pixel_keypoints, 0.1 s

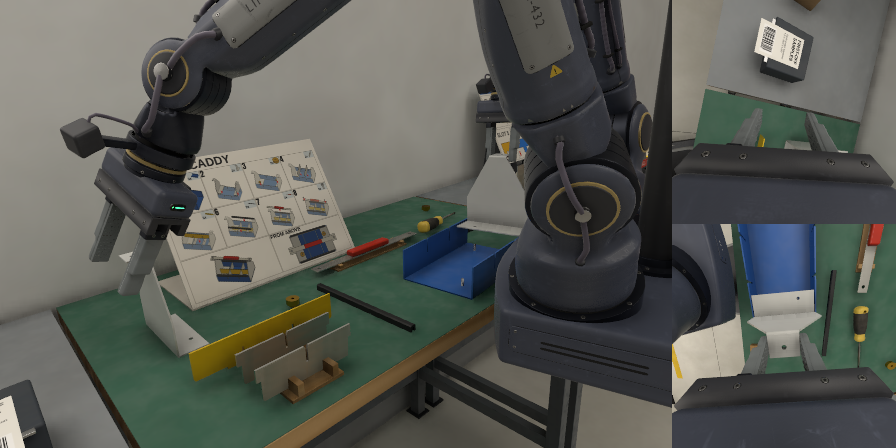R 368 -151 1024, -1 98 17, -72 -13 69, 40. L -246 48 514, -44 87 23, -72 -50 48, 58. Base. Camera 1253, -6 -95 -30

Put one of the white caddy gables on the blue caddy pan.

R670319497675403503654401496 L318420500 B500500500
